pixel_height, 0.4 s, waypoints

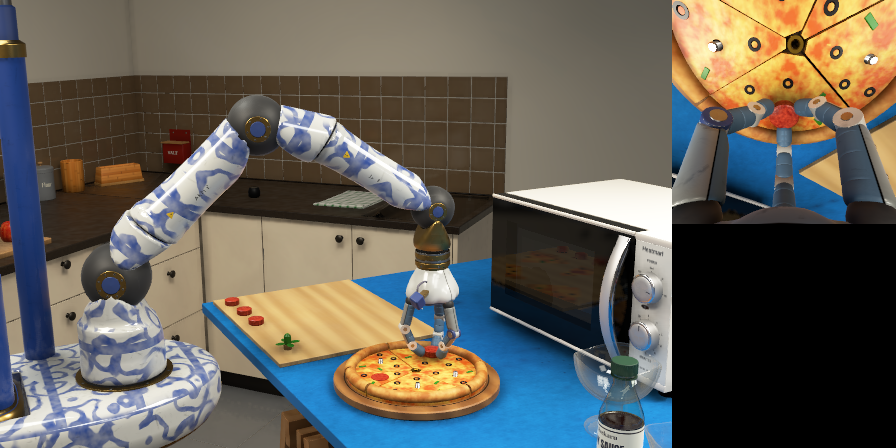R 159 536 1351, 1 100 0, -61 0 79, 26, tips 0 -20 146, 18 10 146, -19 11 146. Base. Camera 579, 0 22 97, 100 2 0

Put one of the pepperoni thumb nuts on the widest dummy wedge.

R430346043501604500486t500510496i488494495m513491493 B500500500
